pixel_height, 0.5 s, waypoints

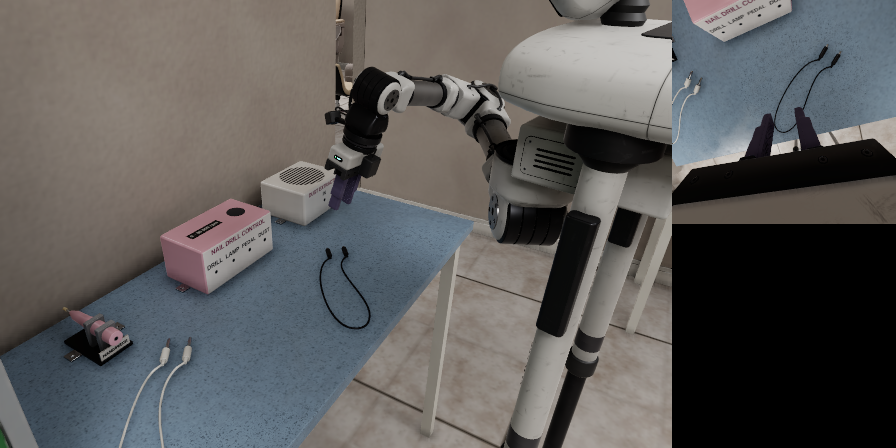R 12 420 864, -26 96 11, 60 7 80, 30. Base. Camera 648, 0 48 88, 100 0 0

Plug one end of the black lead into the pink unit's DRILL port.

R330222111506571495500 B500500500
